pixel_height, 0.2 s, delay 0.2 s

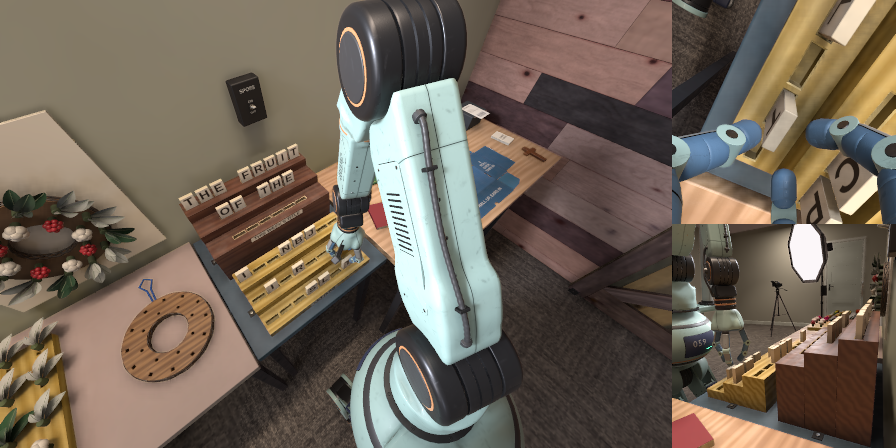R 32 695 402, 0 100 1, -63 -1 78, 34, tips 0 -25 146, 22 12 147, -21 12 146. Base. Camera 790, 0 80 59, 100 0 0

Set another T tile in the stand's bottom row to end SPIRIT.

R345258063500500500499t500500500i500500500m500500500 B500500500
